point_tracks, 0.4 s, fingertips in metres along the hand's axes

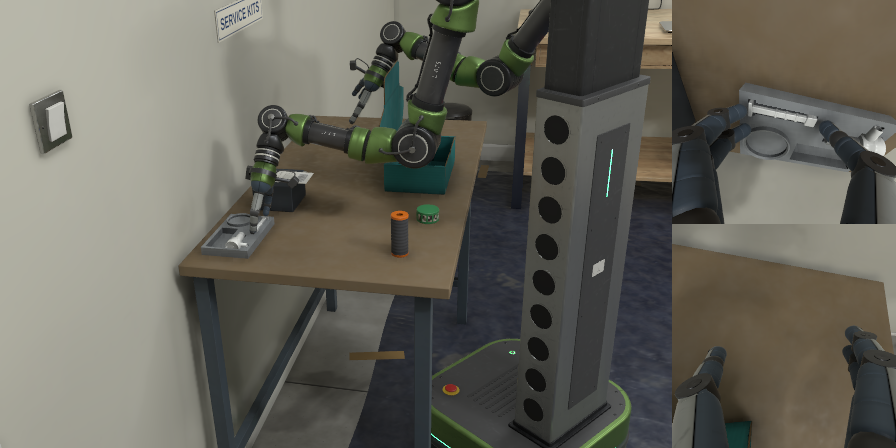R 61 -358 2259, -46 63 63, 13 -65 75, 126, tips 0 -75 146, 12 74 147, -12 74 147. L -192 -14 1826, -17 87 47, -12 46 -88, 78, tips 0 48 146, 12 -48 147, -12 -44 147. Base. Camera 1596, -4 -90 -43
0: (374.3, 75.2, 2.184)
1: (352.2, 118.1, 2.204)
2: (357.7, 92.7, 2.314)
3 thumb: (0.000, -0.075, 0.146)
4 index: (0.012, 0.074, 0.147)
5 middle: (-0.012, 0.074, 0.147)
10: (262.7, 173.5, 1.769)
11: (252.4, 226.5, 1.783)
12: (260.8, 208.6, 1.869)
13 thumb: (0.000, 0.048, 0.146)
14 index: (0.012, -0.048, 0.147)
15 middle: (-0.012, -0.044, 0.147)
base: (0.000, 0.000, 0.000)

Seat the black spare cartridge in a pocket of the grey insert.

0: (390.2, 61.1, 2.188)
1: (364.5, 99.9, 2.212)
2: (370.7, 80.4, 2.308)
3 thumb: (0.000, -0.060, 0.145)
4 index: (0.012, 0.059, 0.147)
5 middle: (-0.012, 0.059, 0.147)
10: (261.4, 159.2, 1.754)
11: (250.9, 212.9, 1.767)
12: (259.6, 195.1, 1.854)
13 thumb: (0.000, 0.049, 0.146)
15 middle: (-0.012, -0.048, 0.147)
